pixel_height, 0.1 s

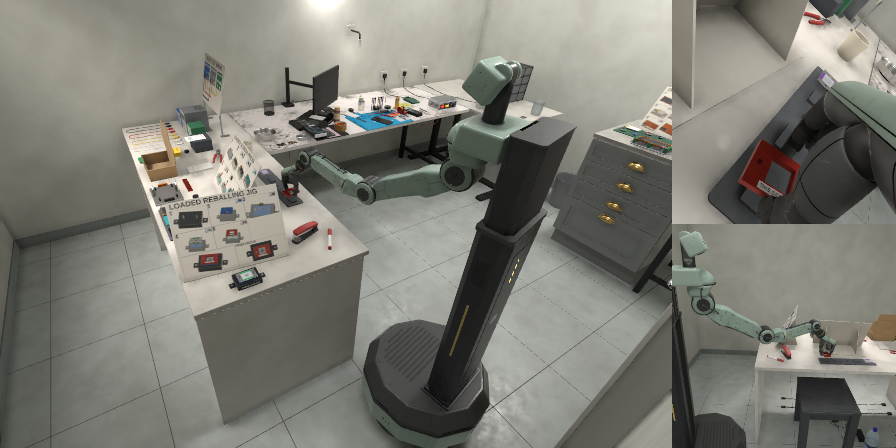R -190 955 1613, 0 100 0, -68 0 73, 29, tips 19 20 149, 20 84 150, 8 53 77, -13 51 68. Base. Camera 1019, 2 58 81, 100 -4 0

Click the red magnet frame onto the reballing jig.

R291189070502501502485t501511498i501489498m500501499r500500500 B500500500
